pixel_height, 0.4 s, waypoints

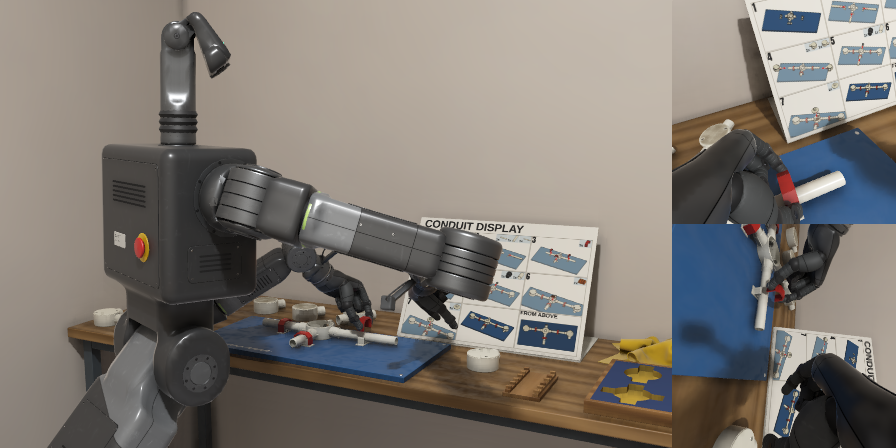R 215 437 1589, 57 77 27, -40 -3 92, 32, tips 15 15 124, 15 79 125, 6 44 74, -10 41 66, -21 39 60. L 56 478 1732, 40 89 -22, -49 0 -87, 20, tips 15 -23 124, 14 -71 125, 6 -45 63, -10 -42 56, -22 -41 51. Base. Camera 540, 0 15 99, 100 1 0

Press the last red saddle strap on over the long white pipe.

R442318103500500500501t500501500i500500500m500500500r500500500l500500500 L363320061500500500485t502480495i503520495m500500500r500500500l501501500 B500500500
